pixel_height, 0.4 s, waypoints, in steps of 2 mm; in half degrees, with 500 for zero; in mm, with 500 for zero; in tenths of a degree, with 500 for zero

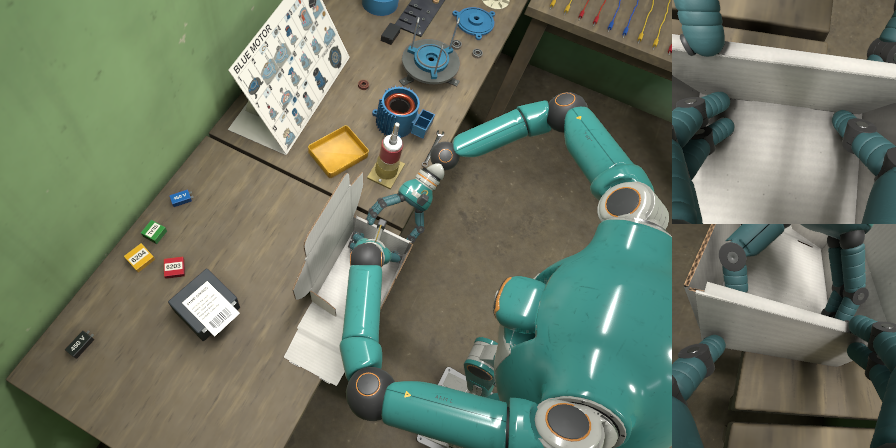R 197 1231 622, -55 54 -64, -83 -41 36, 98, tips 0 -57 145, 12 58 146, -12 60 145. L 167 1260 589, 21 83 51, 92 0 -39, 80, tips 0 48 146, 12 -50 146, -12 -49 146. Base. Camera 2086, 4 89 46, 100 -5 0

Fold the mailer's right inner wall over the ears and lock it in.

R387234421498500494462t500523500i500482501m500479502 L377244413501500500501t500502500i500504501m500500500 B500500500
